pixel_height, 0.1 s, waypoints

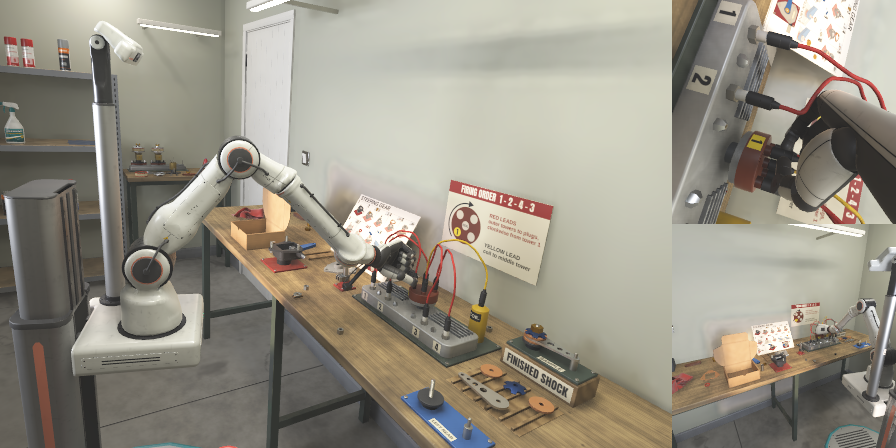R 309 539 1307, 90 43 -8, 11 -4 99, 0, tips 23 51 154, 27 81 156, 9 63 91, -14 60 81, -31 59 74. Base. Camera 681, 2 27 96, 100 -8 0

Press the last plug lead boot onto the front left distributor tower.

R417279141500500500520t501487501i497514501m500499514r500498510l501497509 B500500500
